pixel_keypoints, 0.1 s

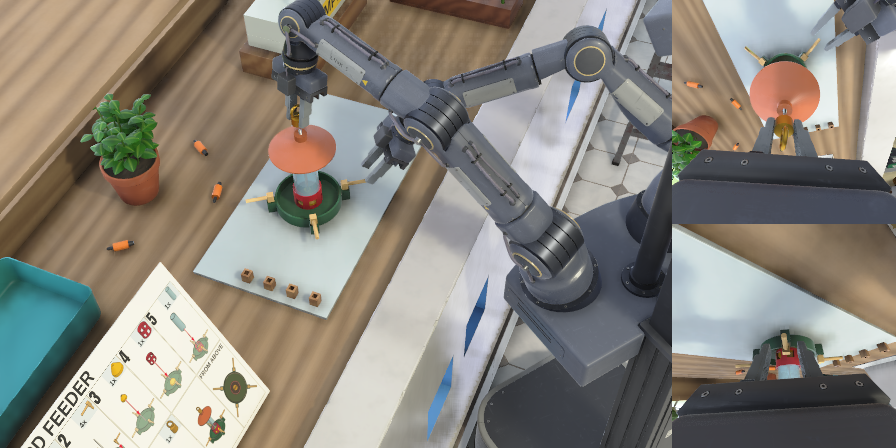R 74 -116 2012, -56 61 57, 16 75 -64, 37. L -77 -214 1855, -6 73 68, 70 52 -49, 26. Base. Camera 2536, -6 -64 -77

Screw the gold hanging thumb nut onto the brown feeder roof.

R559371503523410501528438501 L464271507469352508456340505 B500500500
